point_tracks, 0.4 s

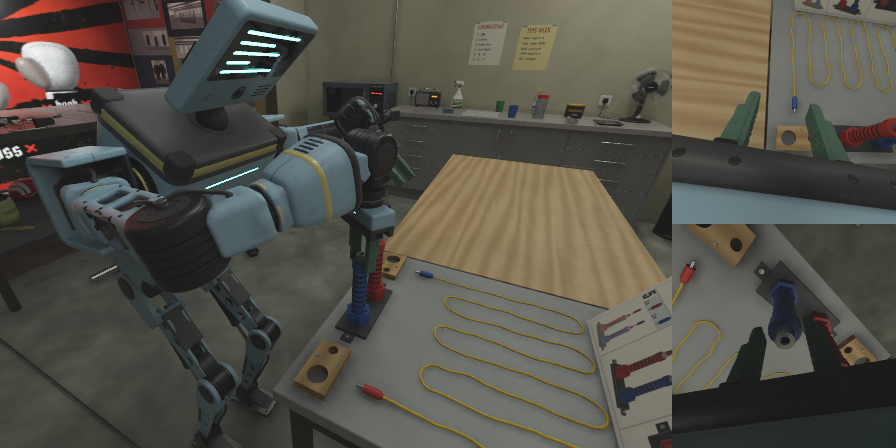R 51 69 617, -1 89 45, -48 -40 78, 41. L 177 -119 825, 62 78 -9, -58 38 -72, 50. Base. Camera 497, 1 -89 -45
0: (365.1, 201.2, 0.563)
1: (370.4, 266.7, 0.594)
2: (353.3, 251.1, 0.641)
10: (374.0, 141.9, 0.836)
11: (397.6, 180.7, 0.800)
12: (409.1, 173.3, 0.850)
base: (0.000, 0.000, 0.000)

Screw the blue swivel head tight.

0: (364.7, 201.6, 0.563)
1: (367.9, 265.1, 0.599)
2: (354.9, 253.0, 0.636)
10: (374.1, 141.9, 0.836)
11: (397.6, 180.7, 0.800)
12: (409.2, 173.3, 0.850)
